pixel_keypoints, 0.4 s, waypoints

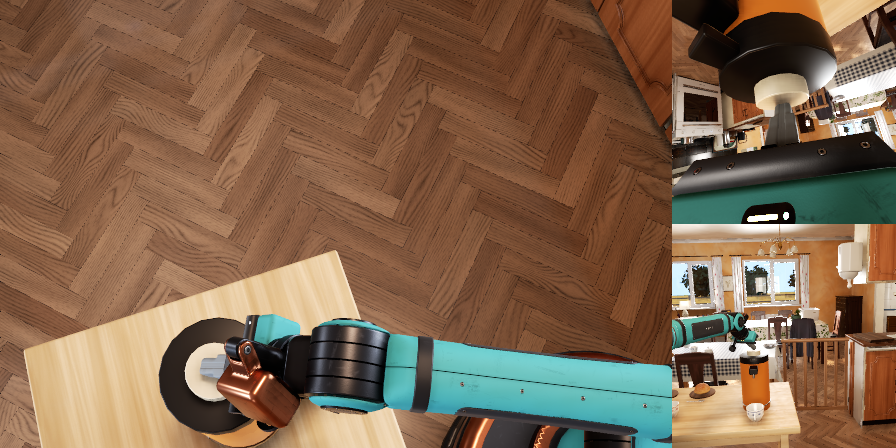R -150 175 916, -73 13 67, -15 93 -35, 0. Camera 2037, -1 -35 -94

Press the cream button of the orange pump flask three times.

R445717527
